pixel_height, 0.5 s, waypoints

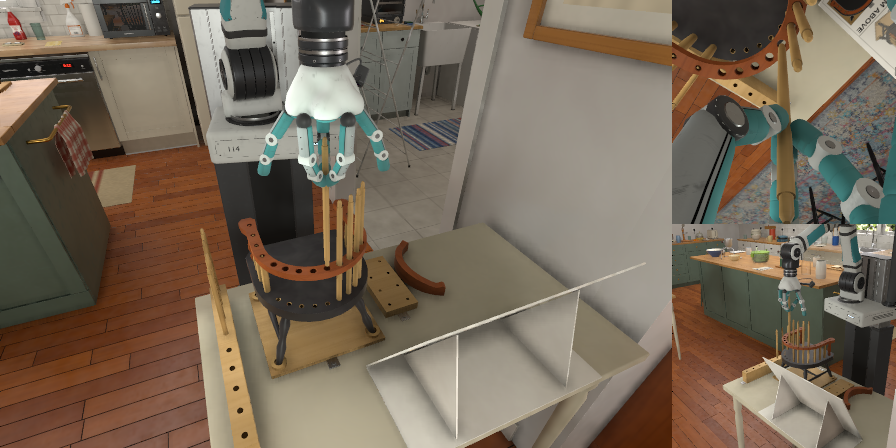R -16 244 471, 0 100 -4, 8 -4 -100, 3, tips 0 -9 145, 90 -29 145, 6 8 146, -5 8 146, -89 -29 145. Base. Camera 662, 0 58 82, 100 0 0

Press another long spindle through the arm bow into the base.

R324180407500500500513t500525481i500500500m486479482r514478481l500500500
